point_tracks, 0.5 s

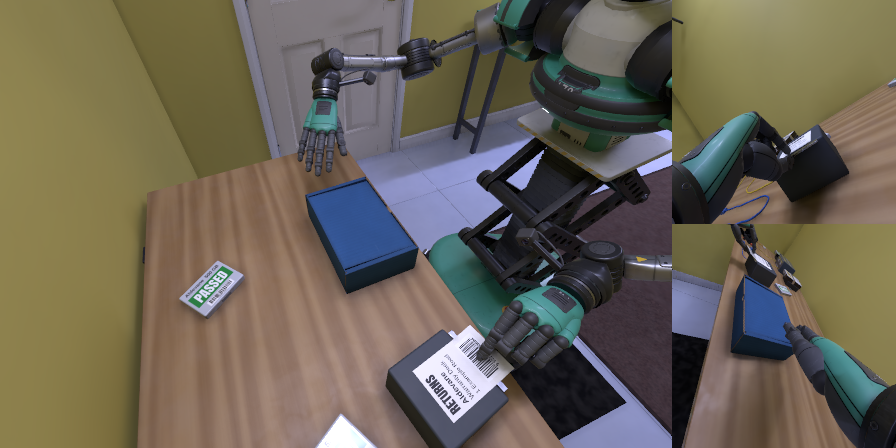R -15 -159 785, 1 80 60, -12 60 -79, 29, tips 55 104 74, 27 143 97, 5 153 102, -18 145 98, -40 123 85. L 213 181 451, -60 77 22, 59 24 77, 0, tips 15 -37 124, 16 -55 125, 6 -44 74, -9 -40 66, -21 -39 59. Base. Camera 552, -6 -68 -73
0: (327.3, 108.7, 0.713)
1: (330.1, 154.1, 0.805)
2: (327.3, 162.8, 0.766)
3: (0.055, 0.104, 0.074)
4: (0.027, 0.143, 0.097)
5: (0.005, 0.153, 0.102)
6: (-0.018, 0.145, 0.098)
7: (-0.040, 0.123, 0.085)
10: (549.1, 289.8, 0.425)
11: (487.3, 350.8, 0.459)
12: (484.2, 351.9, 0.444)
13: (0.015, -0.037, 0.124)
14: (0.016, -0.055, 0.125)
15: (0.006, -0.044, 0.074)
16: (-0.009, -0.040, 0.066)
17: (-0.021, -0.039, 0.059)
base: (0.000, 0.000, 0.000)

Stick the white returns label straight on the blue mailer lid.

0: (327.1, 108.9, 0.713)
1: (330.0, 154.2, 0.805)
2: (327.1, 162.9, 0.766)
3: (0.055, 0.105, 0.075)
4: (0.027, 0.142, 0.098)
6: (-0.017, 0.145, 0.097)
7: (-0.040, 0.122, 0.085)
10: (549.0, 290.0, 0.425)
11: (487.3, 351.0, 0.459)
12: (484.1, 352.0, 0.444)
13: (0.016, -0.047, 0.121)
14: (0.018, -0.046, 0.122)
15: (0.006, -0.044, 0.069)
16: (-0.010, -0.040, 0.061)
17: (-0.020, -0.040, 0.055)
